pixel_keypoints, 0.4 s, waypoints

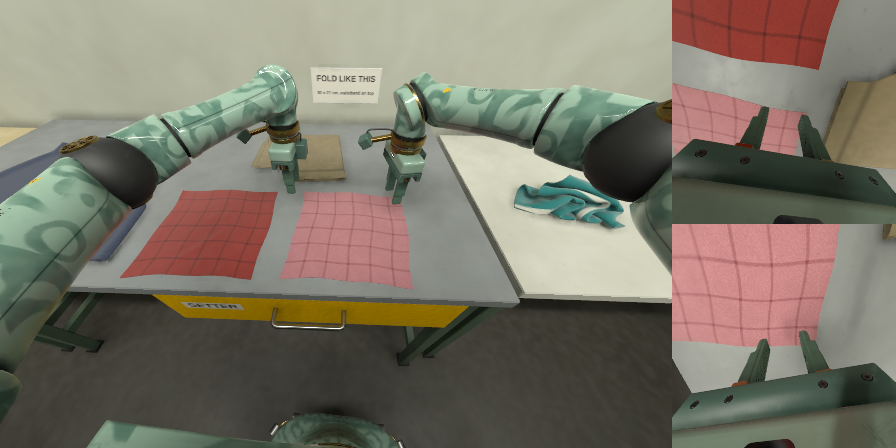R 143 -78 558, -1 67 74, -16 -74 66, 42. L -110 -107 578, 1 67 74, 9 -74 67, 42. Base. Head 6 49. Camera 1276, 0 -66 -75

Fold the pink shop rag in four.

R570375559560448558558429545 L463376548470429537467448550 B500501500
